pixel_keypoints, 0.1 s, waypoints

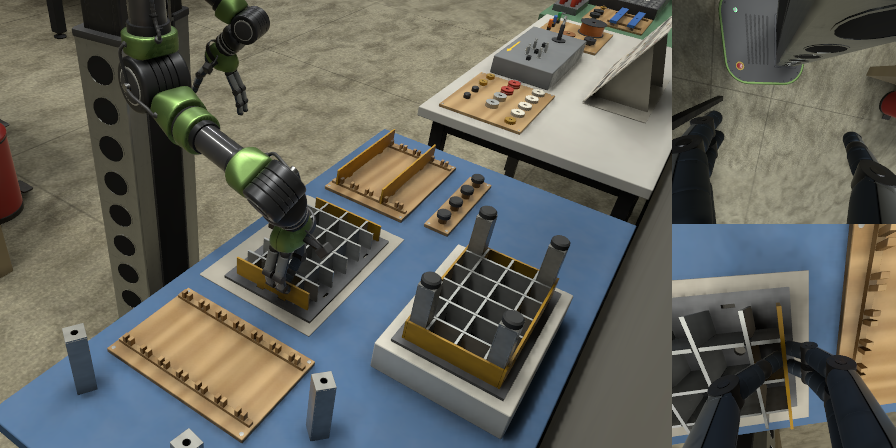R -94 105 1140, -17 82 55, -52 40 -75, 0, tips 0 -7 144, 12 7 146, -12 7 147. L -309 -331 1642, -19 76 62, -89 -40 22, 126, tips 0 75 145, 12 -74 147, -12 -74 147. Base. Camera 822, 9 -80 -60

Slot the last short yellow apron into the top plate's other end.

R457504504450583500443590499t500523487i500479488m500476487 L386248500 B500501500
